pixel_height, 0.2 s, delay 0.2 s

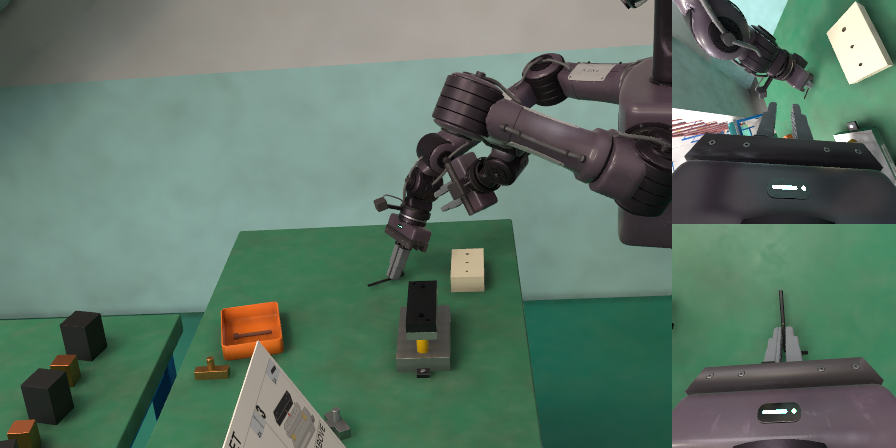R 31 1038 2044, -39 90 -19, -44 0 90, 5. L 142 828 1939, -52 57 63, 36 82 -45, 21. Base. Camera 1053, -4 41 91, 100 9 0

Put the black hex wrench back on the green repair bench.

R393272014500500500516 L443199225500500500500 B500500500
